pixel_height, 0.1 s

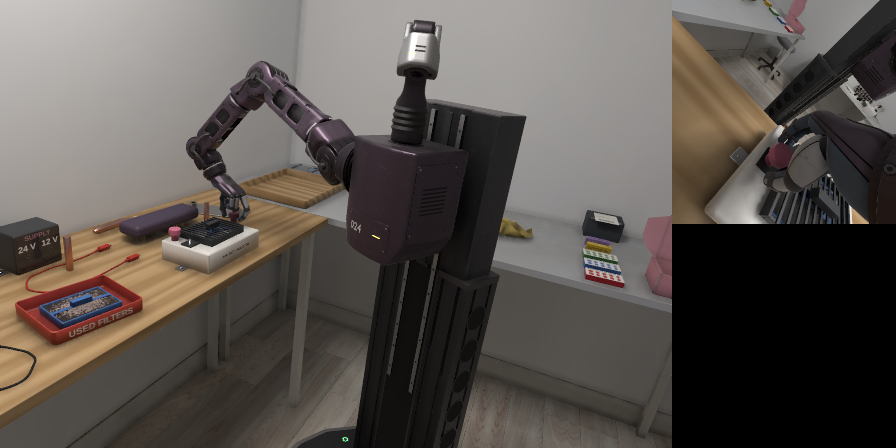R -241 457 1257, -1 100 0, 95 0 -31, 41, tips 13 13 105, 20 66 105, 6 66 105, -9 34 55, -18 33 50. Base. Camera 543, 4 34 94, 99 -11 0

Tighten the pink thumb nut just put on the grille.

R232214087501443500501t501499500i500500500m500500500r500500500l500500500 B500500500
